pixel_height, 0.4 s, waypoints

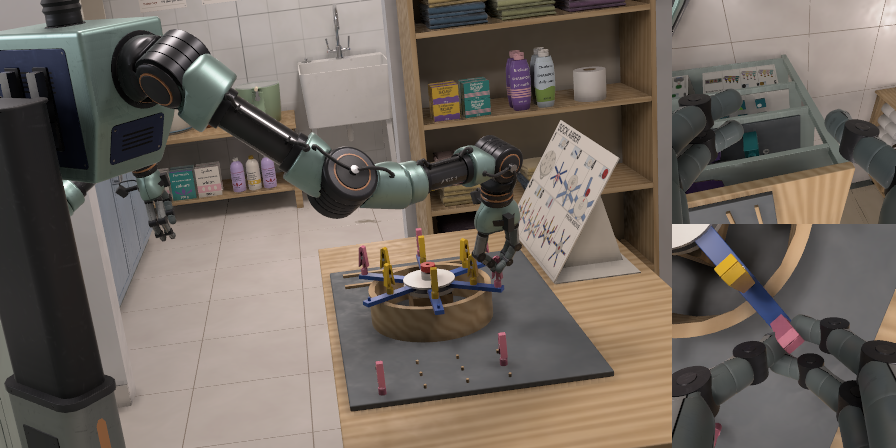R 236 649 1686, -1 96 28, 91 -10 41, 0, tips 0 -7 143, 12 12 147, -12 -3 141. L -466 615 2075, 16 97 19, 4 -20 98, 54, tips 0 36 145, 12 -35 147, -12 -35 146. Base. Camera 789, -4 30 95, 99 12 0

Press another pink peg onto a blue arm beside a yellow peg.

R496263140500499499501t500498500i500502500m500502500 L169225175500500500499t500500500i500500500m500500500 B500500500
